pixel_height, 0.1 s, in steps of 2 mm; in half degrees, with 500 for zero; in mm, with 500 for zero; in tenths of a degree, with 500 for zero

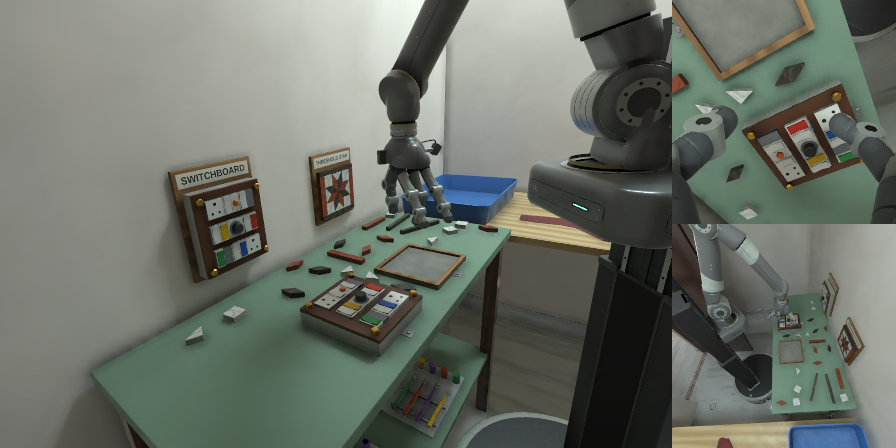R 145 257 797, 0 100 0, 36 0 -93, 79, tips 0 -52 176, 30 125 157, 0 50 178, -30 124 157. Base. Camera 1291, -2 33 94, 100 8 0

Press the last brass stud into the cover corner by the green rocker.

done
